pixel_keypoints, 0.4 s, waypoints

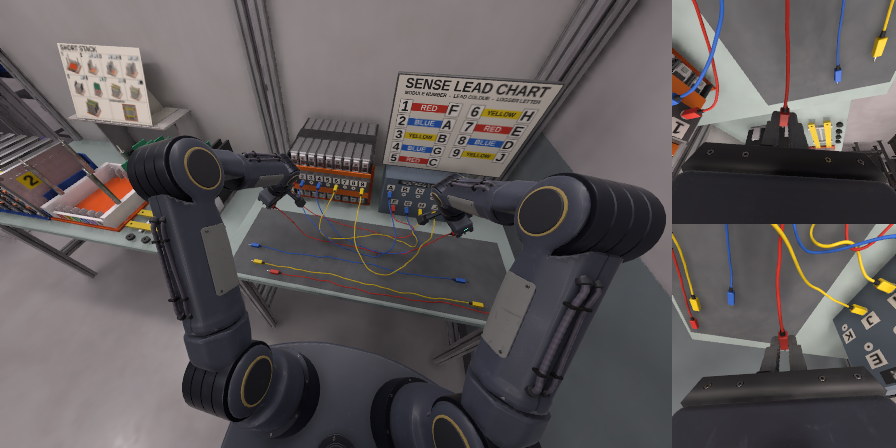R 392 24 728, 47 48 74, -21 -75 62, 12. L -233 -72 809, -40 34 85, -58 63 -52, 12. Base. Camera 718, 0 -64 -77

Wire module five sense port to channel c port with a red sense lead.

R611469479613497502608491490 L452438469446462489451458478 B500500500
